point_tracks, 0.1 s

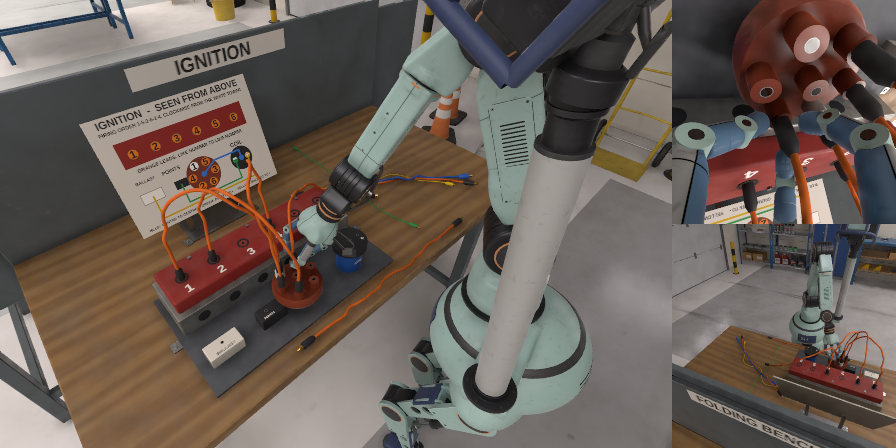R -93 73 874, -51 65 57, -78 -5 -63, 30, tips 0 -22 146, 20 11 146, -20 13 146. Base. Camera 1621, 1 -72 -69
0: (320.1, 221.2, 0.805)
1: (304.1, 254.4, 0.890)
2: (286.2, 254.4, 0.859)
3: (0.000, -0.022, 0.146)
4: (0.020, 0.011, 0.146)
5: (-0.020, 0.013, 0.146)
base: (0.000, 0.000, 0.000)

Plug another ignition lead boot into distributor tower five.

0: (323.7, 218.2, 0.800)
1: (307.3, 251.9, 0.885)
2: (289.5, 251.7, 0.854)
3: (0.000, -0.022, 0.147)
4: (0.019, 0.011, 0.146)
5: (-0.020, 0.014, 0.146)
